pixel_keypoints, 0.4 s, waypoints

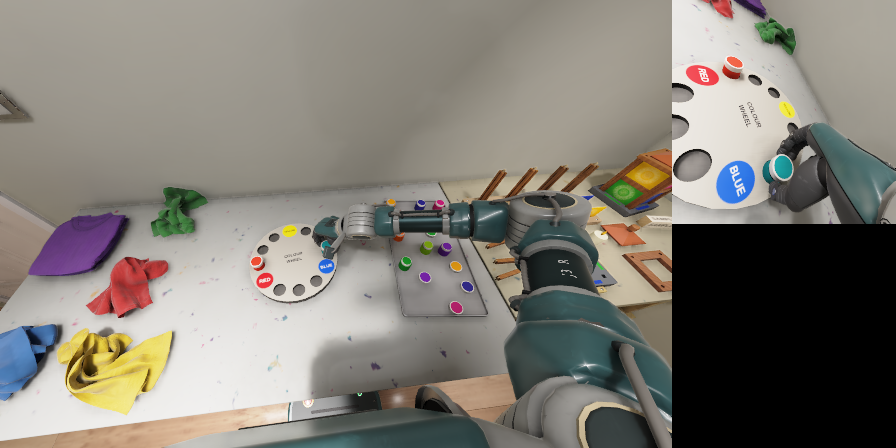R -28 70 712, 1 60 80, -77 -50 38, 34, tips 15 22 124, 24 72 125, 6 71 125, -10 43 56, -22 42 51. Base. Camera 653, 0 -61 -79

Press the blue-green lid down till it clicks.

R495491455503537455487521462t500495500i500505500m500506500r500497507l501497506 B500500500
